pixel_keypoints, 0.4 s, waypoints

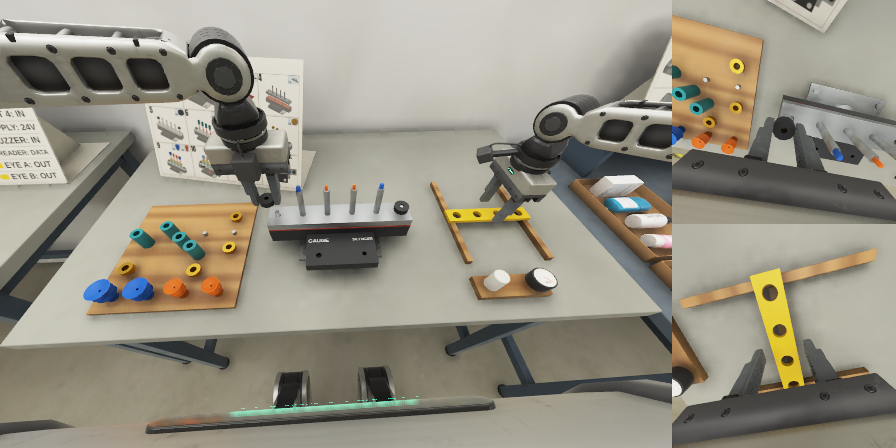R 365 -40 522, 0 61 79, -5 -79 61, 54. L -130 -50 418, 0 61 79, 100 -4 3, 28. Base. Head -3 52. Camera 425, 0 -61 -79

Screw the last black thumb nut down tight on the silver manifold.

R689410500 L420384528448466521428468522 B500500500 E500500
